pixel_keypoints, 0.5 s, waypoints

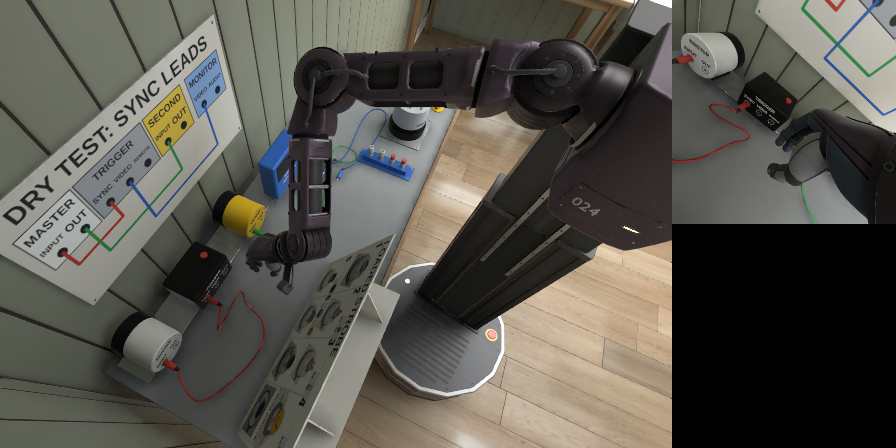R -153 98 785, -8 54 84, -90 -39 17, 24, tips 13 21 104, 20 57 105, 5 58 105, -9 34 55, -18 33 50. Base. Camera 1644, 5 -49 -87

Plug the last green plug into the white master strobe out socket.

R425523501440572500419558501t500500500i500500500m500500500r500500500l501500500 B353474498
